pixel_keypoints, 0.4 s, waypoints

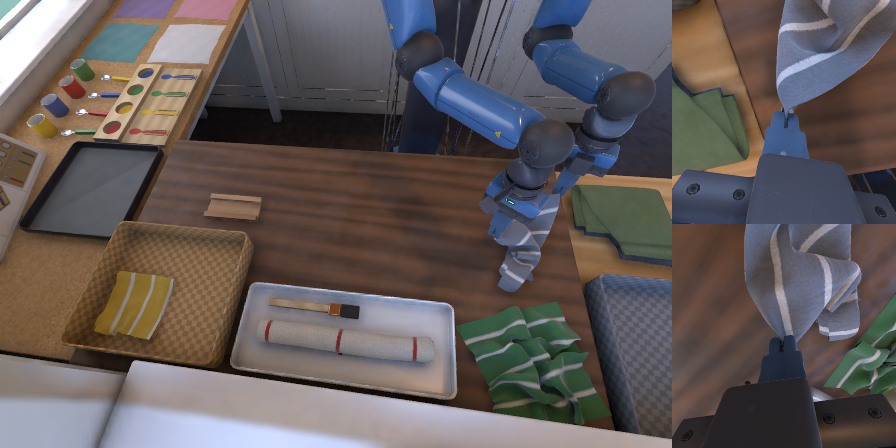R 340 11 693, 5 62 78, 69 55 -47, 2. L 501 -81 733, 5 62 79, -83 -42 38, 2. Base. Camera 1540, -6 -49 -87

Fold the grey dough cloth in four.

R681443498655501495662507499 L753377497719441495726444497 B500500500
